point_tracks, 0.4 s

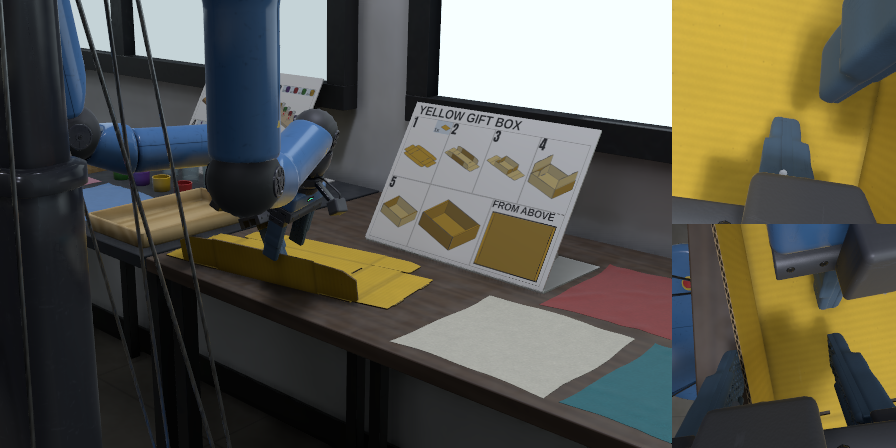R -89 34 1555, -25 82 52, 55 -32 77, 67. L -104 63 1638, 31 95 7, -54 24 -80, 0. Base. Camera 553, 1 -96 -29
0: (299.3, 184.7, 1.493)
1: (268.8, 251.2, 1.521)
2: (298.1, 234.4, 1.588)
10: (257.7, 195.4, 1.630)
11: (275.2, 258.8, 1.630)
12: (281.7, 255.9, 1.646)
base: (0.000, 0.000, 0.000)

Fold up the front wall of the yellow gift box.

0: (309.1, 183.6, 1.518)
1: (278.9, 249.0, 1.546)
2: (307.3, 232.6, 1.613)
10: (258.2, 200.5, 1.632)
11: (275.4, 263.9, 1.633)
12: (281.9, 260.9, 1.649)
